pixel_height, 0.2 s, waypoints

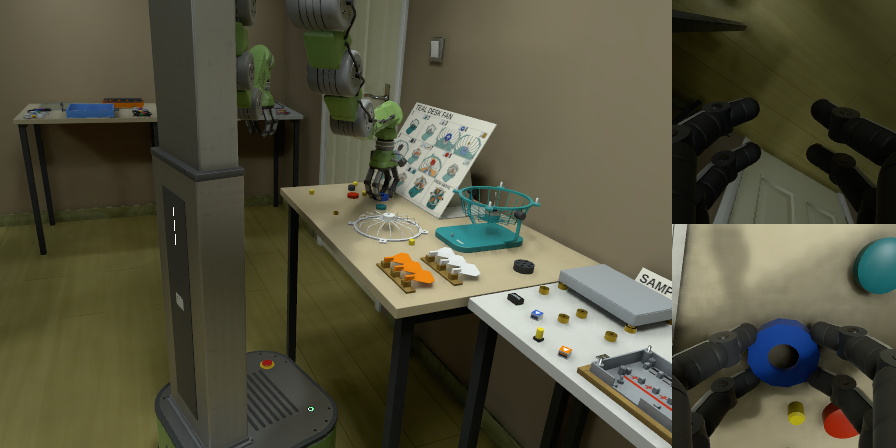R 171 496 1587, 0 100 0, -72 0 -69, 35, tips 19 -25 146, 18 26 146, -18 24 146, -18 -26 146. L -253 362 1841, 0 100 0, -84 0 55, 35, tips 18 26 147, 18 -25 147, -18 -25 147, -18 25 147. Base. Camera 516, 2 36 93, 100 -5 0

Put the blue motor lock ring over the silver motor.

R384187044501495501483t500514496i500480493m500479493r500520493 L260131155500500500501t500500500i500500500m500500500r500500500 B500500500
